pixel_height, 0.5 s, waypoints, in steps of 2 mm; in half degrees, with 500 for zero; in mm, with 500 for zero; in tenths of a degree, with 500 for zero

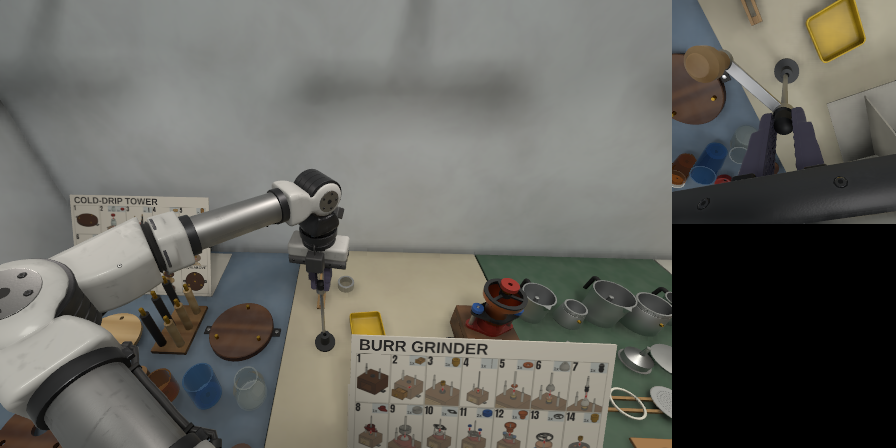R -32 473 421, 0 100 0, 98 0 -18, 17. Base. Camera 1475, 0 60 80, 100 0 0

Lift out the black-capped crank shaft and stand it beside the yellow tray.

R321286497500500500483 B500500500
